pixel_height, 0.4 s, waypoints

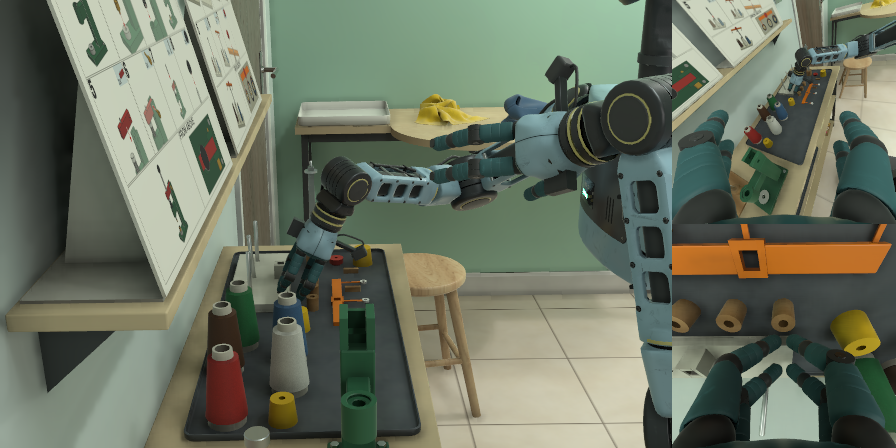R -89 574 1311, -45 89 -1, 2 0 -100, 4, tips 18 -10 131, 19 10 131, -19 10 131, -19 -10 131. L 168 238 865, -50 42 75, 86 29 41, 112, tips 19 66 131, 19 -66 131, -19 -66 131, -19 66 131. Base. Camera 621, -1 33 94, 100 2 0

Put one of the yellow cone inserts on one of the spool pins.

R298293035t500500501i500499500m500500500r500500500 L488168383500500500500t500500500r500500500 B500500500
